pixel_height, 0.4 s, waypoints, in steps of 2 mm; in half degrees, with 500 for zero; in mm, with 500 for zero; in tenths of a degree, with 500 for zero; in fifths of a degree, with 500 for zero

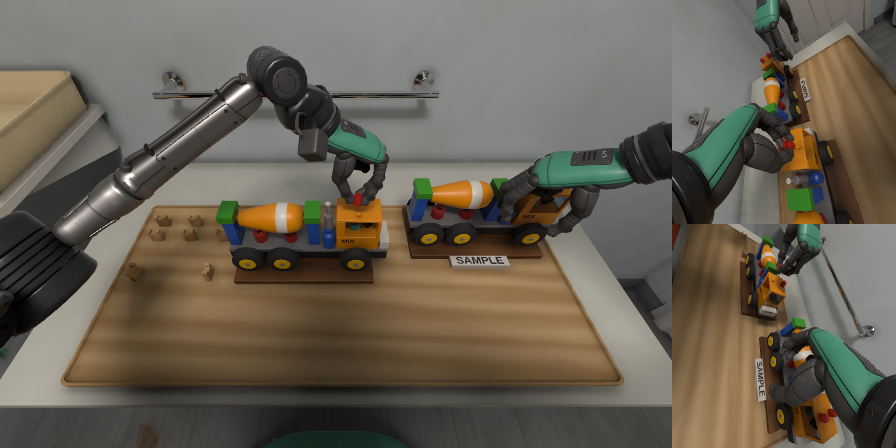R 303 355 303, 1 100 1, -84 0 54, 50, tips 15 14 124, 23 79 125, 6 80 126, -10 40 66, -21 39 60. L 36 345 348, -1 100 -1, -97 -2 -26, 5, tips 14 -34 124, 24 -56 126, 6 -53 124, -10 -43 56, -22 -41 51. Base. Head 0 43. Camera 1292, 0 77 64, 100 0 0

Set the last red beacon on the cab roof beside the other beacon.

R530219469500500500499t500500500i500500500m500500500r500500500l500500500 L360201465501500499495t502487496i498511496m500503499r500500500l501500500 B500500500 E500500
